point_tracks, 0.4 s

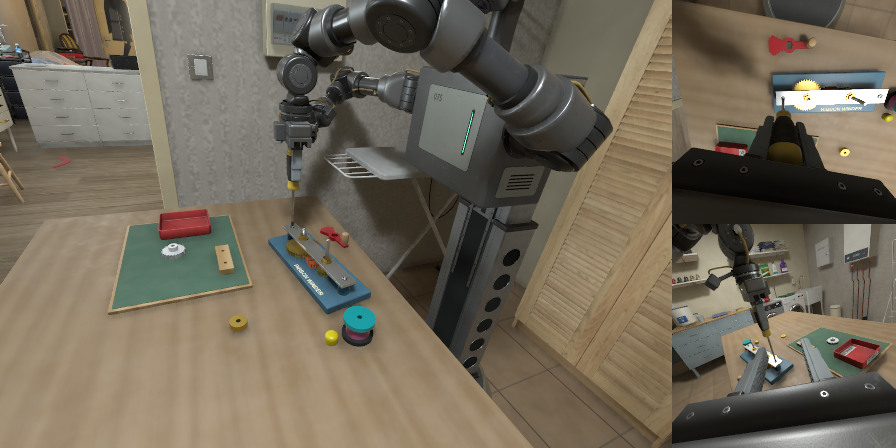R -132 -239 948, -15 49 -86, -99 -14 9, 46. L -97 -119 766, -8 88 47, 32 47 -82, 29. Base. Camera 462, 8 -88 -47
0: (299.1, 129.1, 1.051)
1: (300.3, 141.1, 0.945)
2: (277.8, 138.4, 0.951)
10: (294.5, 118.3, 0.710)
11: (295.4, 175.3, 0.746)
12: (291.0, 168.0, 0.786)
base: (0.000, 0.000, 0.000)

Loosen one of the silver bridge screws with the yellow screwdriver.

0: (298.9, 129.2, 1.051)
1: (300.0, 141.2, 0.945)
2: (277.5, 138.5, 0.951)
10: (294.8, 119.6, 0.713)
11: (297.5, 173.3, 0.767)
12: (289.4, 171.7, 0.772)
